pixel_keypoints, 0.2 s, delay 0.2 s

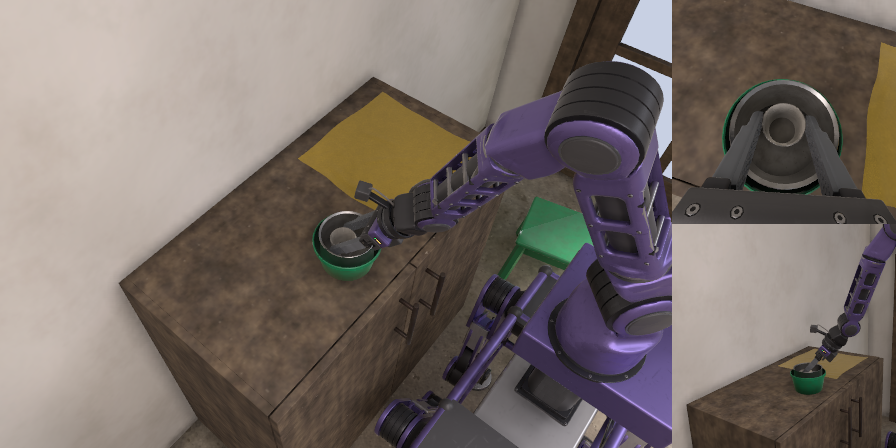R 14 26 1095, -58 22 78, 45 -72 53, 49. Camera 964, 0 -60 -80

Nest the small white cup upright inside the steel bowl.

R547498500497544496516496503
